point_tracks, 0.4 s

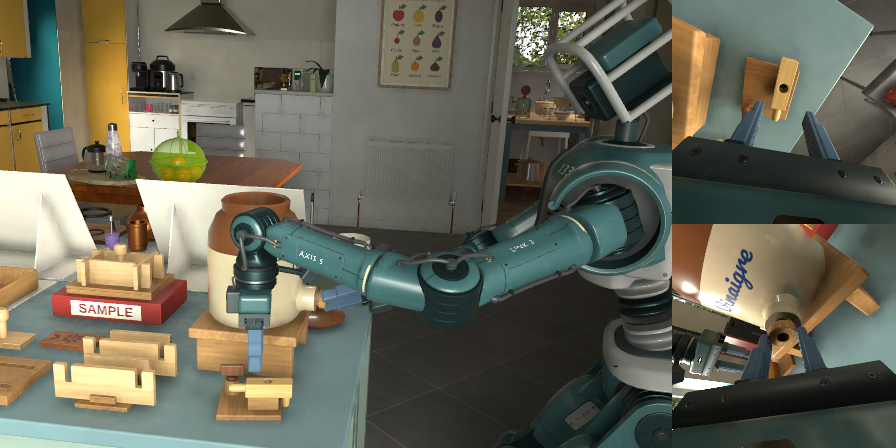R -14 145 1199, -97 24 -6, 7 51 86, 34. L -128 210 1012, -3 97 25, 7 25 -97, 51. Camera 569, 4 -97 -25
0: (388.7, 283.9, 1.207)
1: (326.6, 293.4, 1.176)
2: (328.8, 304.9, 1.222)
10: (255.0, 283.3, 0.982)
11: (253.7, 364.5, 0.978)
12: (255.9, 344.5, 1.046)

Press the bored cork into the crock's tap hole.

0: (379.1, 282.9, 1.210)
1: (317.7, 296.0, 1.193)
2: (318.6, 300.3, 1.210)
10: (255.3, 283.3, 0.983)
11: (254.0, 364.4, 0.978)
12: (256.2, 344.4, 1.047)
